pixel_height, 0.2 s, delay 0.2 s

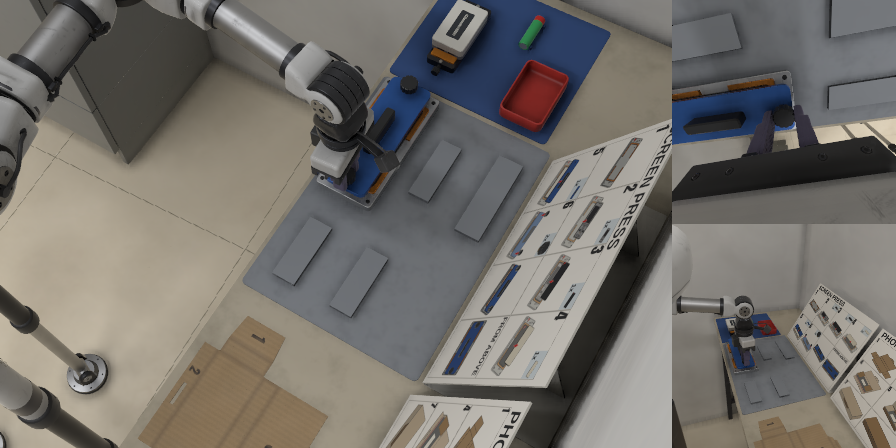R -56 1224 672, 0 100 0, -47 0 -88, 27. Base. Camera 1278, -5 90 43, 100 6 0

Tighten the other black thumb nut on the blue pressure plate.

R346173054499604500490
